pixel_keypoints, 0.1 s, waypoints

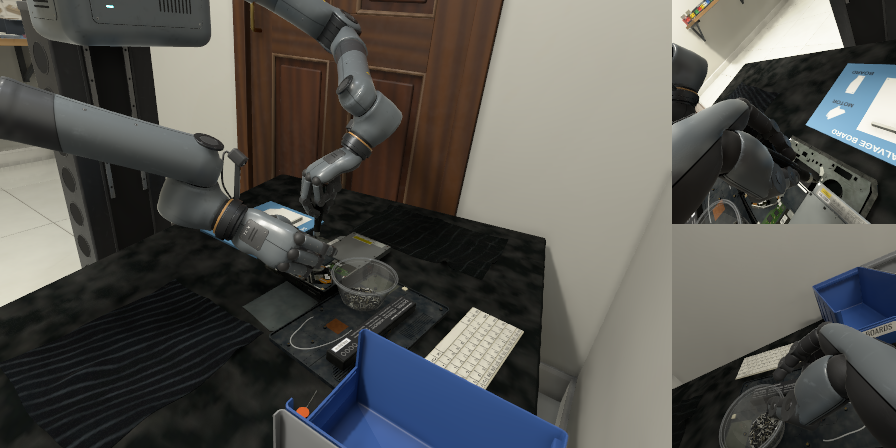R -24 42 655, 68 28 67, 56 39 -73, 9, tips 17 29 123, 25 64 125, 6 44 75, -13 40 67. L -36 -34 850, -11 88 47, 88 -13 45, 8, tips 17 -33 123, 24 -58 124, 6 -58 124, -14 -43 56. Base. Camera 960, 7 -90 -44

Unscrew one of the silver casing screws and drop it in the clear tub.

R425508500481532497488542503t500500500i500500500m500499500r500500500 L488393499487475494478475504t505463482i498523488m500516491r500500500 B500500500
